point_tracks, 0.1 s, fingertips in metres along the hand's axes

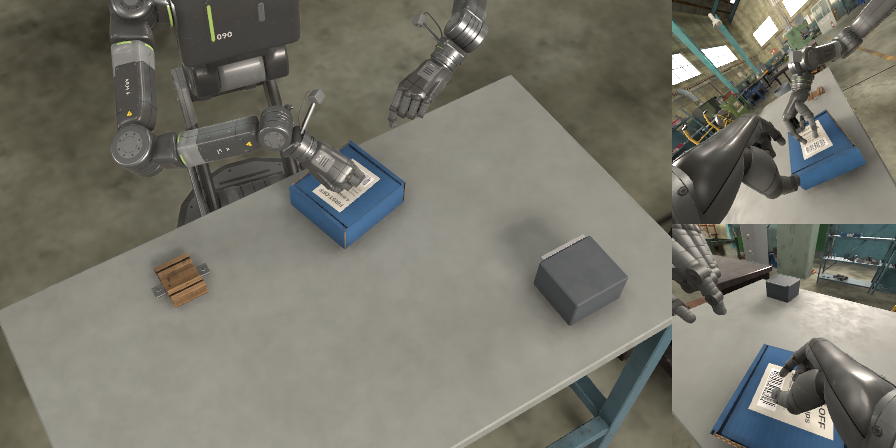R 39 -113 1975, 41 16 90, 70 58 -42, 9, tips 15 29 125, 15 64 125, 7 43 74, -10 40 66, -22 39 60. L 141 -226 1942, -27 75 61, 63 -35 70, 32, tips 15 -14 124, 15 -79 125, 6 -43 74, -10 -41 66, -22 -39 59. Base. Camera 1634, -1 -58 -81
0: (330.3, 158.3, 1.867)
1: (348.4, 167.1, 1.981)
2: (358.0, 174.6, 1.968)
3 thumb: (0.015, 0.029, 0.125)
4 index: (0.015, 0.064, 0.125)
5 middle: (0.007, 0.043, 0.074)
6 ring: (-0.010, 0.040, 0.066)
7 little: (-0.022, 0.039, 0.060)
10: (419.4, 68.4, 1.869)
11: (408.1, 113.3, 1.960)
12: (394.1, 119.7, 1.924)
13 thumb: (0.015, -0.014, 0.124)
14 index: (0.015, -0.079, 0.125)
15 middle: (0.006, -0.043, 0.074)
16 ring: (-0.010, -0.041, 0.066)
17 little: (-0.022, -0.039, 0.059)
base: (0.000, 0.000, 0.000)

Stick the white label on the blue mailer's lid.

0: (336.6, 156.4, 1.879)
1: (354.4, 165.3, 1.993)
2: (363.8, 172.6, 1.981)
3 thumb: (0.015, 0.030, 0.125)
4 index: (0.015, 0.064, 0.126)
7 little: (-0.021, 0.039, 0.060)
10: (419.4, 69.3, 1.869)
11: (407.7, 114.0, 1.960)
12: (393.9, 120.4, 1.924)
17 little: (-0.021, -0.040, 0.059)
